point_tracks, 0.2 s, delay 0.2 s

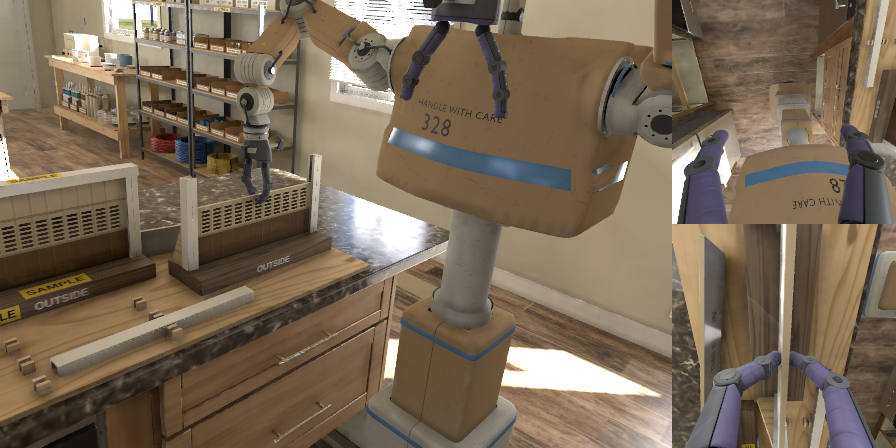R -194 -65 1300, -3 94 33, 72 25 -65, 3, tips 0 -10 145, 0 10 146. L 157 -170 712, -7 93 37, -72 -30 63, 126, tips 0 75 146, 0 -74 147. Base. Camera 614, 8 -93 -37
0: (255.5, 148.6, 1.260)
1: (253.6, 195.6, 1.307)
2: (259.4, 197.6, 1.292)
3: (0.000, -0.010, 0.145)
4: (0.000, 0.010, 0.146)
10: (465.2, 1.7, 0.668)
11: (407.3, 89.7, 0.757)
12: (499.9, 106.4, 0.666)
13: (0.000, 0.075, 0.146)
14: (0.000, -0.074, 0.147)
base: (0.000, 0.000, 0.000)

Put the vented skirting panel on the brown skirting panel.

0: (255.3, 149.2, 1.261)
1: (250.8, 195.2, 1.315)
2: (262.0, 199.1, 1.286)
3: (0.000, -0.021, 0.146)
4: (0.000, 0.020, 0.146)
10: (465.0, 1.7, 0.668)
11: (407.1, 89.6, 0.758)
12: (499.6, 106.5, 0.666)
